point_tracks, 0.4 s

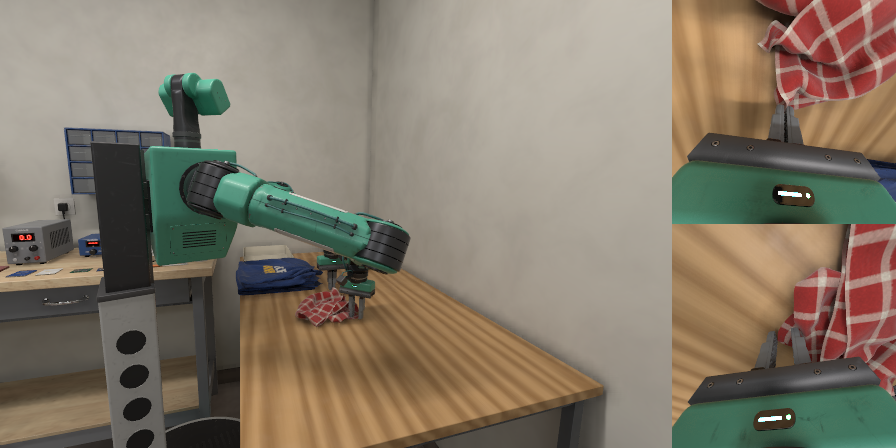R 69 304 1067, -2 99 16, -89 -9 44, 21. L -16 242 1222, -1 99 15, -96 3 -28, 2. Base. Camera 477, 1 -99 -15
0: (356.5, 279.0, 1.048)
1: (361.2, 314.3, 1.058)
2: (349.9, 311.6, 1.076)
10: (331.2, 255.3, 1.204)
11: (328.1, 285.7, 1.219)
12: (333.6, 285.2, 1.225)
base: (0.000, 0.000, 0.000)

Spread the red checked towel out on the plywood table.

0: (356.5, 280.5, 1.048)
1: (360.8, 315.7, 1.058)
2: (351.0, 313.5, 1.074)
10: (331.3, 255.4, 1.204)
11: (327.8, 285.8, 1.219)
12: (334.1, 285.2, 1.226)
base: (0.000, 0.000, -0.001)
